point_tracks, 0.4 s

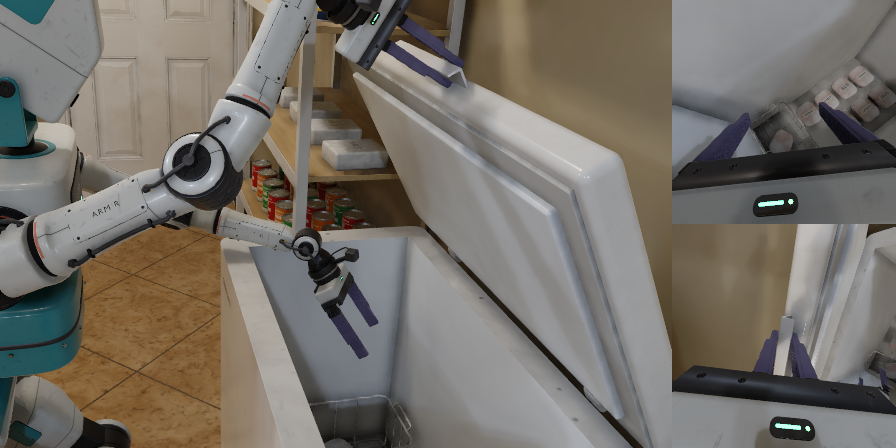R 168 -231 1024, 80 40 45, -53 82 21, 22. L 71 258 1571, 52 82 22, -21 38 -90, 128. Camera 1479, 7 -91 -40
0: (385.7, 27.1, 0.971)
1: (455.0, 56.9, 1.019)
2: (439.1, 81.4, 1.028)
10: (338.7, 293.1, 1.544)
11: (360.0, 352.4, 1.504)
12: (371.2, 318.7, 1.637)

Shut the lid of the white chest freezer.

0: (389.1, 30.3, 0.968)
1: (454.1, 67.7, 1.018)
2: (446.4, 79.2, 1.023)
10: (336.7, 269.1, 1.517)
11: (361.3, 327.9, 1.479)
12: (370.0, 294.6, 1.612)
